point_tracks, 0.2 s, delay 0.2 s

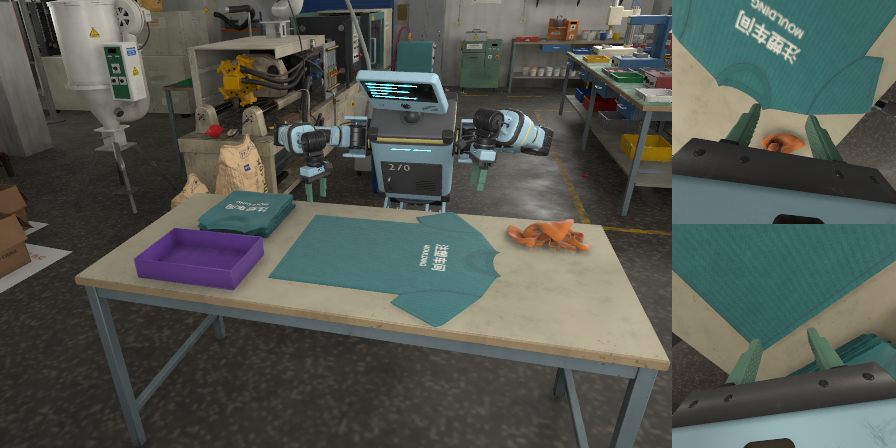R -72 -103 1765, 3 91 42, -64 34 -68, 62. L 459 -131 1558, -7 92 38, -2 -38 93, 62. Base. Camera 788, -3 -90 -43
0: (313.9, 164.0, 1.715)
1: (322.9, 191.8, 1.793)
2: (308.0, 198.5, 1.737)
10: (482.3, 146.9, 1.513)
11: (471.8, 179.4, 1.596)
12: (479.2, 186.9, 1.521)
base: (0.000, 0.000, 0.000)

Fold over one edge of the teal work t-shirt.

0: (310.7, 169.7, 1.726)
1: (317.3, 196.9, 1.807)
2: (307.7, 204.0, 1.747)
10: (483.0, 169.5, 1.550)
11: (477.9, 199.5, 1.634)
12: (480.7, 208.0, 1.567)
